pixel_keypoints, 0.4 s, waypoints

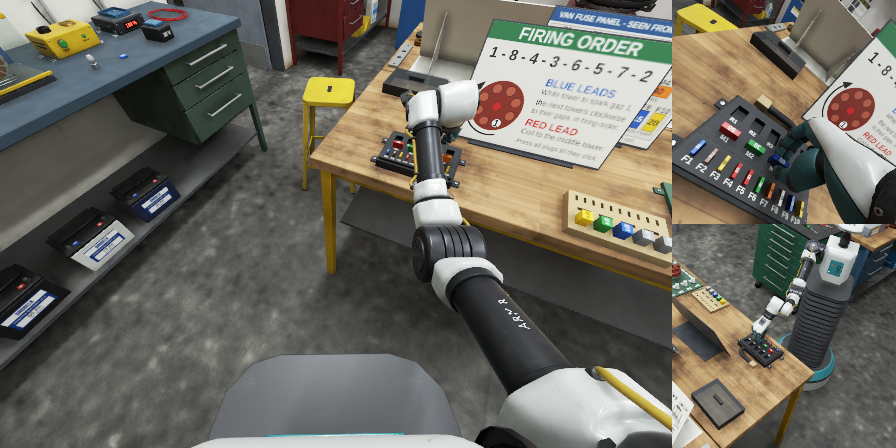R 266 -211 735, -2 58 82, 41 -74 53, 13, tips 15 33 124, 24 61 125, 6 61 126, -10 40 65, -21 39 58. Base. Camera 531, 0 -59 -81

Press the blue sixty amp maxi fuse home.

R610319481593385486595378480t500500500i500500500m500500500r500500501l500500501 B500500500
